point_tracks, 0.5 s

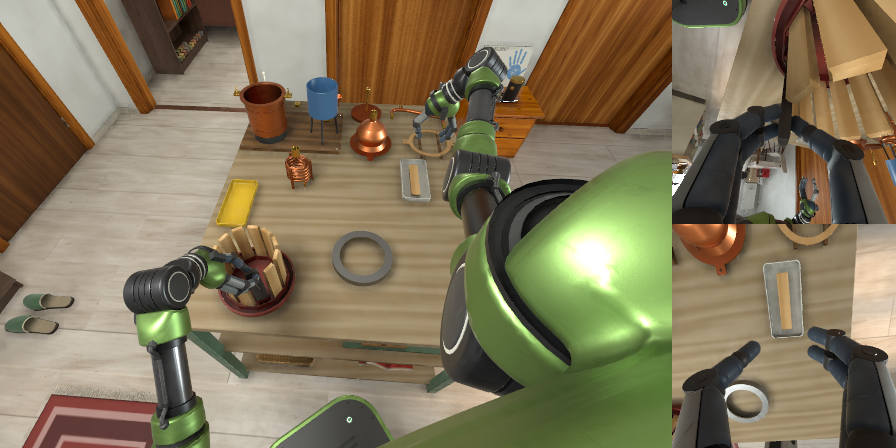R 293 -274 934, 1 46 89, 100 7 -4, 52, tips 0 -35 146, 12 34 147, -12 34 147. L -204 123 715, 52 30 80, -42 -73 54, 6, tips 0 13 144, 12 -10 146, -12 -10 146. Base. Head -32 53. Camera 1593, 0 -60 -80
0: (442.0, 102.2, 0.828)
1: (418.3, 133.3, 0.936)
2: (441.9, 134.7, 0.933)
3: (0.000, -0.035, 0.146)
4: (0.012, 0.034, 0.147)
5: (-0.012, 0.034, 0.147)
10: (204.6, 265.8, 0.619)
11: (247.1, 270.8, 0.722)
12: (250.0, 279.7, 0.708)
13: (0.000, 0.013, 0.144)
14: (0.012, -0.010, 0.146)
15: (-0.012, -0.010, 0.146)
base: (0.000, 0.000, 0.000)
head: (-0.557, 0.924)

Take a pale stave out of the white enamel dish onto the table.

0: (442.0, 102.2, 0.828)
1: (418.3, 133.4, 0.936)
2: (441.9, 134.7, 0.933)
4: (0.012, 0.033, 0.147)
10: (204.7, 268.9, 0.595)
11: (252.7, 273.5, 0.691)
12: (255.7, 279.9, 0.679)
13: (0.000, -0.009, 0.133)
14: (0.012, 0.007, 0.138)
15: (-0.012, 0.008, 0.138)
